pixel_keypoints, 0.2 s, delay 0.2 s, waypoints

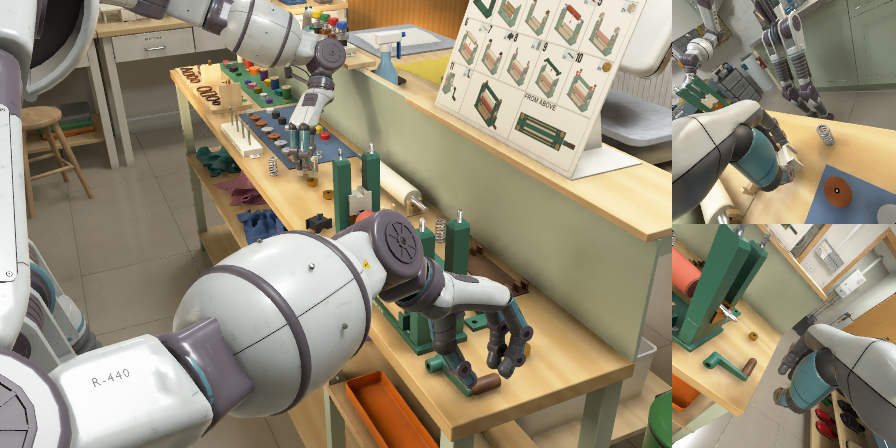R 190 184 876, 25 90 37, 88 -37 31, 25, tips 21 35 153, 30 80 155, 5 80 154. L -73 -157 1655, 3 91 42, 28 -41 87, 28, tips 22 -34 152, 30 -82 154, 5 -83 154. Base. Camera 672, -4 -88 -47

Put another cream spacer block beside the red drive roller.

R628591499629723499660698500t501500500i500500499m500500500 L477299446482372444477379451t502479494i499513496m500508497 B500500500
